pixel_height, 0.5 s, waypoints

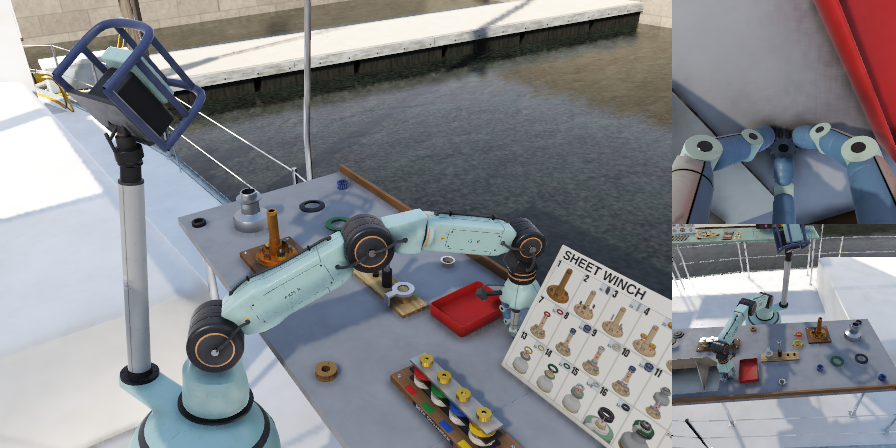R 388 924 1103, 5 100 -1, 49 -2 87, 20, tips 0 -18 146, 15 8 146, -16 9 146. Base. Camera 941, -2 49 87, 100 5 0

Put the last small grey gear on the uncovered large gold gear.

R487285092490497513485t500508496i490494495m511494495 B500500500
